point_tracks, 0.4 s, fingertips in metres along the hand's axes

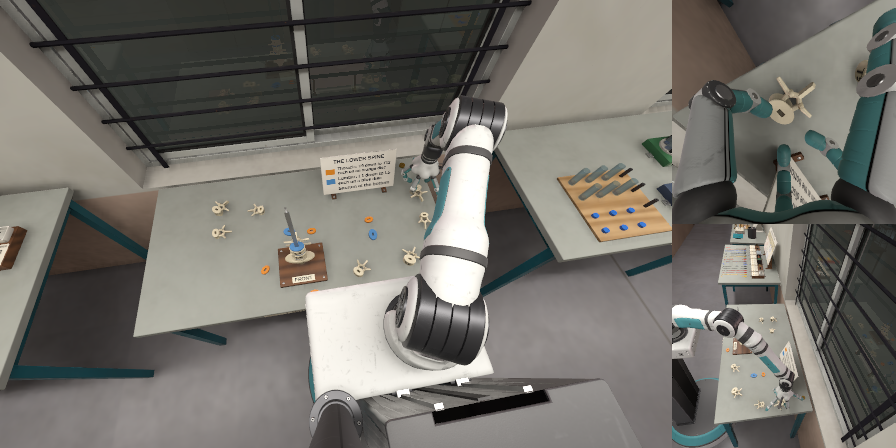R 335 -165 1137, 0 48 88, -95 28 -15, 53, tips 0 -34 135, 113 -37 129, 20 28 135, -20 28 135, -111 -36 130. Base. Camera 981, 0 -48 -88
0: (425.6, 163.0, 1.032)
1: (425.3, 180.3, 1.143)
2: (409.2, 185.0, 1.132)
3 thumb: (0.000, -0.034, 0.135)
4 index: (0.113, -0.037, 0.129)
5 middle: (0.020, 0.028, 0.135)
6 ring: (-0.020, 0.028, 0.135)
7 little: (-0.111, -0.036, 0.130)
base: (0.000, 0.000, 0.000)

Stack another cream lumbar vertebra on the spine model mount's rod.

0: (425.3, 164.2, 1.040)
1: (425.1, 181.8, 1.150)
2: (408.8, 185.5, 1.141)
5 middle: (0.020, 0.028, 0.134)
6 ring: (-0.020, 0.027, 0.135)
7 little: (-0.114, -0.037, 0.128)
